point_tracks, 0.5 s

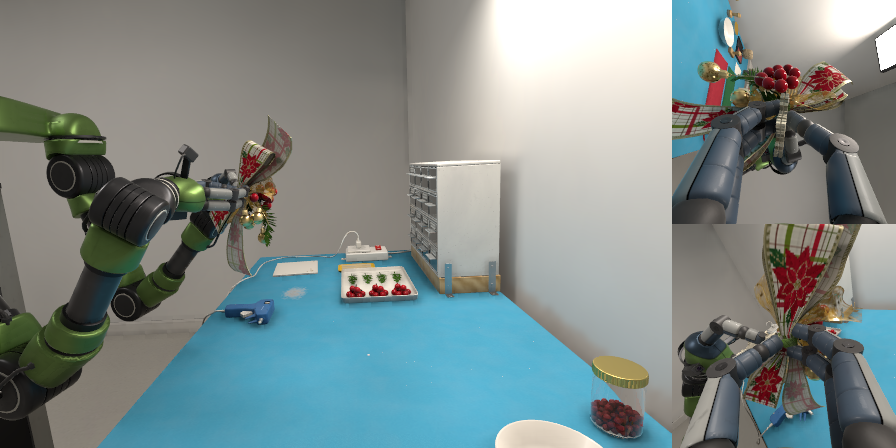R -195 -62 713, 62 -9 78, 75 37 -55, 4, tips 0 -10 142, 12 15 147, -12 7 144. L -205 -63 762, 57 8 -82, -4 -99 -12, 0, tips 0 8 143, 12 -9 146, -12 -9 146. Camera 364, -6 -98 -17
0: (176.4, 192.7, 0.620)
1: (231.7, 189.4, 0.720)
2: (239.0, 193.3, 0.707)
3: (0.000, -0.010, 0.142)
4: (0.012, 0.015, 0.147)
5: (-0.012, 0.007, 0.144)
10: (219.0, 192.1, 0.860)
11: (236.5, 187.7, 0.761)
12: (237.2, 197.5, 0.763)
13: (0.000, 0.008, 0.143)
14: (0.012, -0.009, 0.146)
15: (-0.012, -0.009, 0.146)

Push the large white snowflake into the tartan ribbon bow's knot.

0: (176.6, 192.7, 0.620)
1: (232.4, 189.7, 0.719)
2: (238.5, 193.0, 0.708)
3: (0.000, 0.008, 0.133)
4: (0.012, -0.005, 0.138)
5: (-0.012, -0.005, 0.139)
10: (219.1, 192.0, 0.860)
11: (236.6, 187.5, 0.760)
12: (237.2, 197.4, 0.763)
13: (0.000, -0.019, 0.126)
14: (0.012, 0.015, 0.134)
15: (-0.012, 0.014, 0.134)
